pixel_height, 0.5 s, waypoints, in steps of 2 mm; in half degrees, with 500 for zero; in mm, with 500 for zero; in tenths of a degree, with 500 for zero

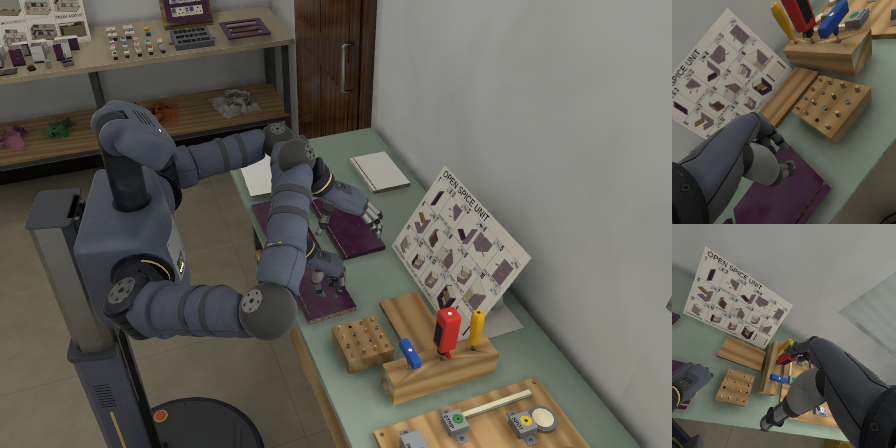R 30 819 1004, 0 100 0, 99 0 15, 96, tips 15 -12 123, 21 106 124, 4 106 125, -13 107 122, -28 104 102. L -9 1129 1117, 0 100 0, -100 0 -1, 8, tips 15 -31 124, 15 -63 125, 6 -44 75, -10 -40 66, -22 -39 59. Base. Camera 2086, 0 63 78, 100 -1 0

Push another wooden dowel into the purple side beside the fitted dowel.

R346228633 L339319472500500500499t500500500i500500500m500500499r500500499l500500499
